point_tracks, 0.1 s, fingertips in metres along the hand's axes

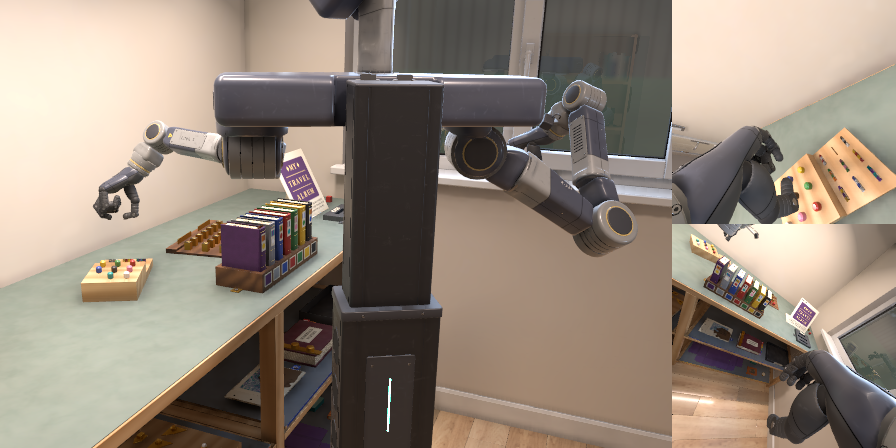R 431 -108 1487, -4 91 41, -72 -31 62, 50, tips 15 14 124, 21 79 125, 4 79 125, -13 80 122, -27 82 109. L -545 -6 1568, 1 100 4, 99 -2 12, 14, tips 17 -27 106, 17 -67 107, 6 -43 74, -10 -40 66, -21 -39 59. Base. Camera 590, 2 -96 -28
0: (525.1, 128.1, 1.438)
1: (530.5, 181.5, 1.465)
2: (503.9, 173.8, 1.509)
3 thumb: (0.015, 0.014, 0.124)
4 index: (0.021, 0.079, 0.125)
5 middle: (0.004, 0.079, 0.125)
6 ring: (-0.013, 0.080, 0.122)
7 little: (-0.027, 0.082, 0.109)
10: (115.2, 172.3, 1.564)
11: (123.4, 220.3, 1.570)
12: (109.5, 220.6, 1.566)
13 thumb: (0.017, -0.027, 0.106)
14 index: (0.017, -0.067, 0.107)
15 middle: (0.006, -0.043, 0.074)
16 ring: (-0.010, -0.040, 0.066)
17 little: (-0.021, -0.039, 0.059)
base: (0.000, 0.000, 0.000)

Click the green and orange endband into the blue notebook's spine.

0: (524.8, 128.1, 1.439)
1: (530.3, 181.4, 1.466)
2: (503.7, 173.8, 1.510)
4 index: (0.021, 0.080, 0.125)
10: (116.6, 188.7, 1.576)
11: (124.7, 236.3, 1.583)
12: (110.9, 236.6, 1.579)
17 little: (-0.021, -0.040, 0.059)
